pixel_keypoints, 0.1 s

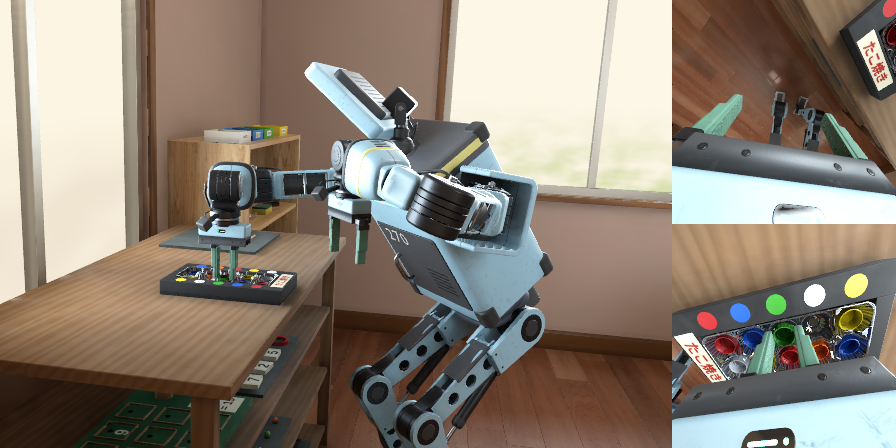R -260 116 1502, -4 98 19, -99 -8 15, 29. L 24 61 1395, -5 98 18, -45 -18 87, 110. Base. Camera 453, 4 -98 -19

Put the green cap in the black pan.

R389500500401576500376572501 B500500500
